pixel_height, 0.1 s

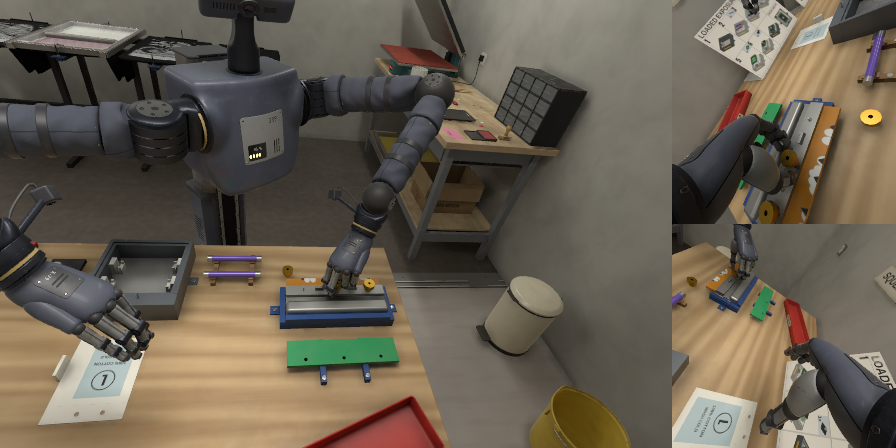R -280 474 294, 0 100 0, 100 0 -9, 96, tips 15 -12 123, 21 106 124, 4 106 125, -13 107 122, -28 104 102. L 83 599 542, 1 100 0, 53 0 85, 34, tips 15 -22 124, 24 -71 125, 6 -71 125, -10 -40 66, -21 -39 59. Base. Camera 670, 8 61 78, 99 -13 0

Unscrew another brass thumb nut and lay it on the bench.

R106329196500500500500 L337281070500518500499t499500500i500500500m500500500r500500500l501500500 B500500500
